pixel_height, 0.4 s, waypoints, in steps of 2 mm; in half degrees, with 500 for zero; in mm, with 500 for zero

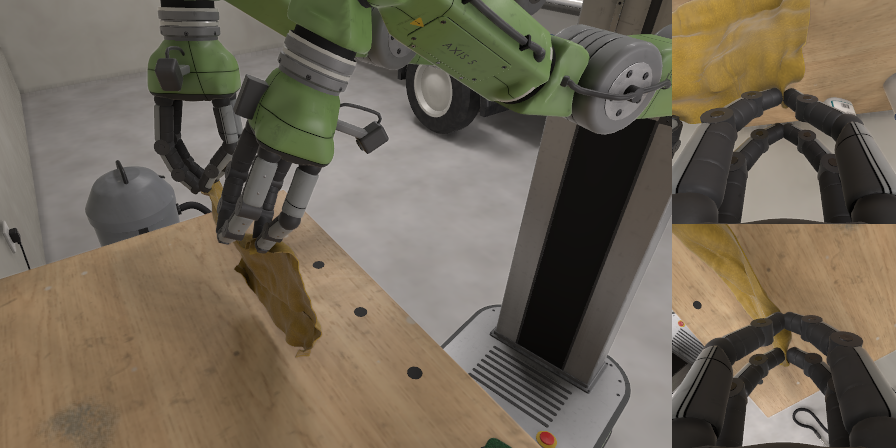R -161 271 488, -5 98 -19, -100 -5 0, 0, tips 19 -4 147, 18 5 148, -18 9 147, -18 -7 147. L -90 261 362, -44 88 -17, 31 -3 -95, 0, tips 18 6 148, 18 -9 148, -18 -5 148, -18 5 148. Camera 1364, -1 58 82, 100 3 0

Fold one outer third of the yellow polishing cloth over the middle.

Rt500517491i500474485m500475486r500525486 L246229552t500482491i500525487m500525487r500475486
